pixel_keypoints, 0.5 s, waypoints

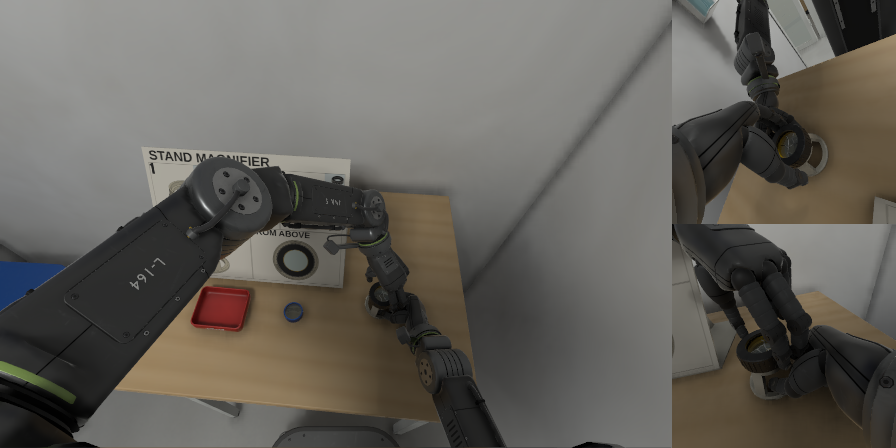R 110 179 730, -66 5 75, 52 -70 50, 11, tips 13 23 105, 13 55 105, 5 36 62, -8 34 56, -18 32 50. L 98 144 696, 1 58 81, -61 -64 47, 66, tips 12 0 104, 20 -79 105, 5 -78 105, -8 -33 55, -18 -32 50. Base. Head 0 54. Camera 709, 0 -59 -81

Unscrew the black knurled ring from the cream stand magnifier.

R595631500546625502550612498t500500499i500500500m500501500r500500500l500501500 L550559501537583494551618507t500489500i500507500m500508500r500499499l500499500 B500500500
